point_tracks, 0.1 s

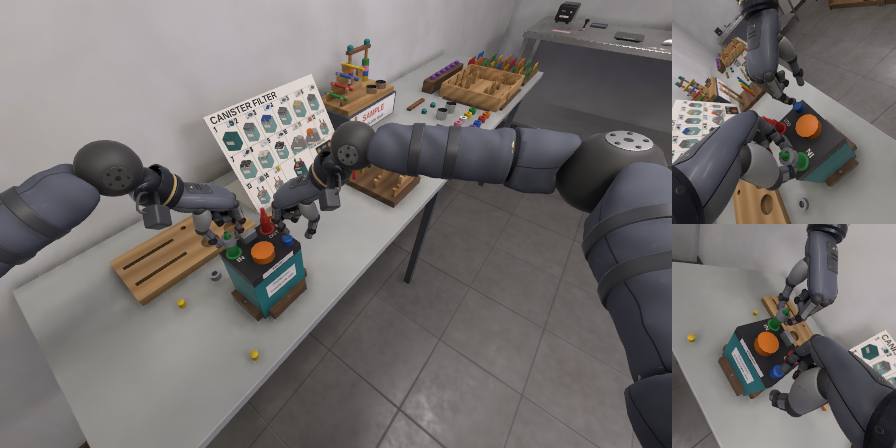R -78 15 585, 0 70 71, -98 -13 13, 17, tips 15 24 124, 15 70 125, 7 43 74, -10 40 66, -22 39 60. L -209 25 562, 0 70 71, -77 45 -45, 10, tips 15 -29 124, 15 -64 125, 6 -44 64, -9 -41 57, -21 -40 52. Base. Head -6 46. Camera 622, 0 -70 -72
0: (289.5, 182.6, 0.499)
1: (305.0, 231.7, 0.582)
2: (287.0, 229.2, 0.587)
3: (0.015, 0.024, 0.124)
4: (0.015, 0.070, 0.125)
5: (0.007, 0.043, 0.074)
6: (-0.010, 0.040, 0.066)
7: (-0.022, 0.039, 0.060)
10: (207.8, 186.8, 0.477)
11: (219.3, 239.9, 0.556)
12: (234.1, 232.5, 0.569)
13: (0.015, -0.029, 0.124)
14: (0.015, -0.064, 0.125)
15: (0.006, -0.044, 0.064)
16: (-0.009, -0.041, 0.057)
17: (-0.021, -0.040, 0.052)
base: (0.000, 0.000, 0.000)
head: (-0.100, 0.799)

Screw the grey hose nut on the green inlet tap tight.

0: (289.5, 182.5, 0.499)
1: (305.1, 231.7, 0.583)
2: (287.0, 229.2, 0.587)
3: (0.015, 0.025, 0.124)
5: (0.006, 0.043, 0.074)
10: (208.5, 186.9, 0.477)
11: (221.8, 237.1, 0.561)
12: (232.6, 235.1, 0.565)
13: (0.016, -0.041, 0.121)
14: (0.017, -0.052, 0.122)
15: (0.006, -0.045, 0.063)
16: (-0.010, -0.041, 0.057)
head: (-0.103, 0.798)
